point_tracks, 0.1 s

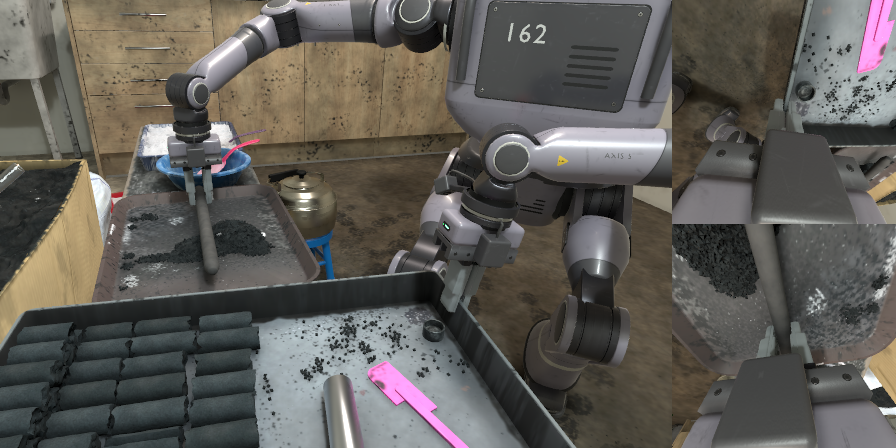R -275 -55 915, -3 89 45, -95 12 -30, 21. L 162 102 613, -19 89 41, -96 -8 -28, 5. Camera 402, 3 -90 -44
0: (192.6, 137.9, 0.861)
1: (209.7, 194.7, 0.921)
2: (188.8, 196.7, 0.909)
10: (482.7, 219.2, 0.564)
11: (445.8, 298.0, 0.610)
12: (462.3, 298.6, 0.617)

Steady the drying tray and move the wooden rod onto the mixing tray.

0: (192.4, 140.0, 0.863)
1: (204.1, 197.2, 0.919)
2: (193.9, 198.2, 0.913)
10: (482.1, 218.9, 0.564)
11: (447.5, 298.0, 0.610)
12: (460.7, 298.4, 0.616)
